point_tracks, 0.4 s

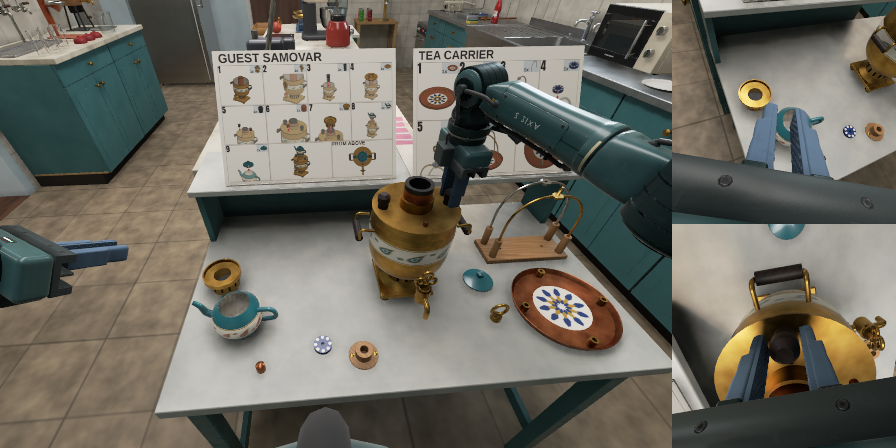R 228 -57 619, 1 76 65, 15 64 -75, 30. L -306 36 422, 36 -3 93, 90 28 -34, 14. Base. Camera 1348, 0 -76 -64
0: (464.5, 138.2, 0.541)
1: (443.9, 187.7, 0.637)
2: (454.5, 201.9, 0.600)
10: (-14.0, 263.1, 0.310)
11: (118.5, 253.6, 0.416)
12: (102.2, 245.9, 0.428)
base: (0.000, 0.000, 0.000)

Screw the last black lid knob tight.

0: (465.3, 138.0, 0.540)
1: (437.0, 190.6, 0.629)
2: (461.7, 198.4, 0.608)
